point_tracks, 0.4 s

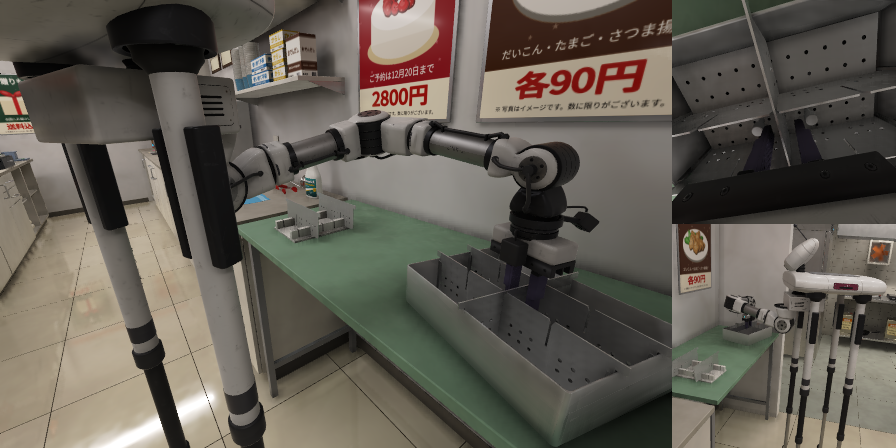R 312 127 516, 5 94 33, 32 30 -90, 30. Base. Camera 376, -4 -94 -33
0: (531.8, 232.2, 0.476)
1: (507.7, 291.2, 0.539)
2: (533.3, 306.7, 0.494)
base: (0.000, 0.000, 0.000)

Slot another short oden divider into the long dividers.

0: (533.8, 207.2, 0.466)
1: (509.0, 270.2, 0.528)
2: (535.2, 284.1, 0.483)
